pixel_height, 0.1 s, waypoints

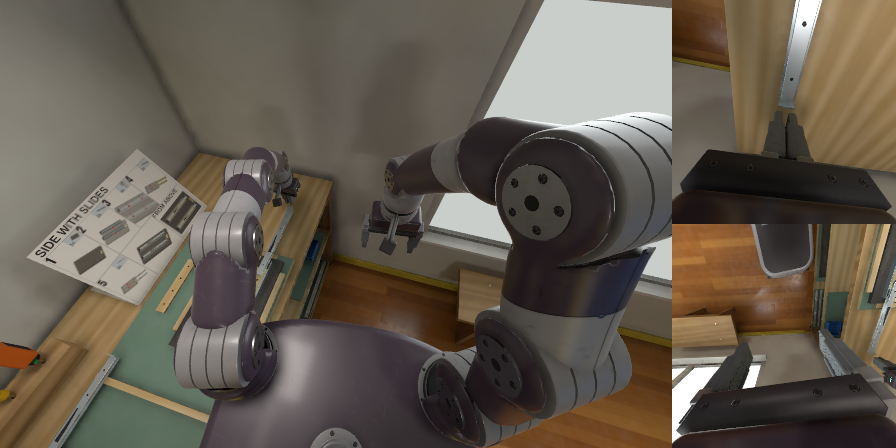R 120 554 317, 0 100 0, -99 0 15, 94. L -171 792 638, 4 99 15, -96 0 28, 6. Base. Camera 886, 0 83 56, 100 0 0

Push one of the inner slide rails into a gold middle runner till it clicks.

R386242332500500500500 L292197069499500500502
